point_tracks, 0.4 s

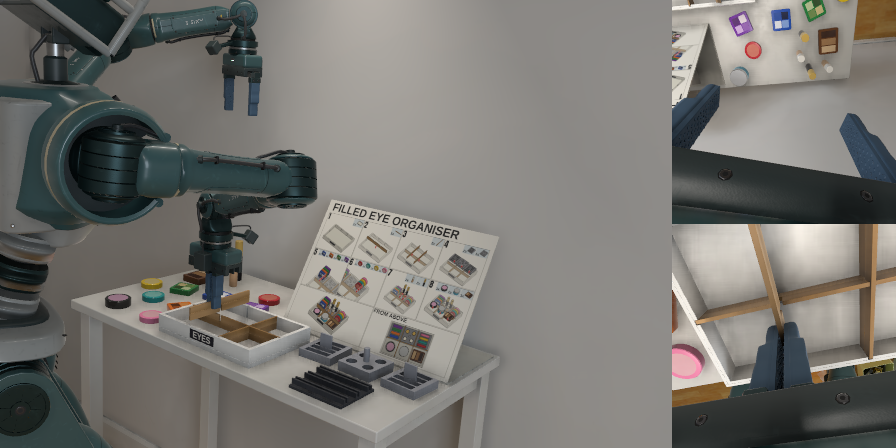R -254 162 1572, -7 97 22, 79 19 -59, 3. L -220 -268 1742, -7 97 23, -56 -23 80, 110. Base. Camera 604, 7 -97 -23
0: (214.7, 245.3, 1.546)
1: (208.9, 299.7, 1.579)
2: (216.6, 302.4, 1.565)
10: (241.4, 53.6, 1.714)
11: (226.9, 104.0, 1.794)
12: (252.7, 109.9, 1.690)
base: (0.000, 0.000, 0.000)

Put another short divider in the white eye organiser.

0: (214.7, 249.2, 1.547)
1: (209.4, 303.7, 1.579)
2: (216.1, 306.1, 1.567)
